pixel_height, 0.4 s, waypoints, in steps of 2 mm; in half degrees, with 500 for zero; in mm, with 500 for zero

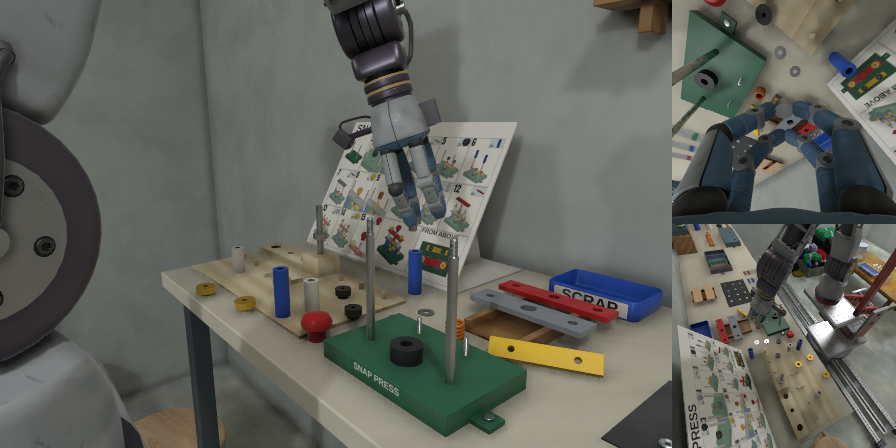R 115 127 624, 28 95 -9, 29 0 96, 16, tips 18 -16 146, 18 17 146, -18 6 147, -18 -5 147. Camera 1104, -1 22 97, 100 2 0

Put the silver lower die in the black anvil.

R424224493499532500486t500510496i500484494m500482491r500518490
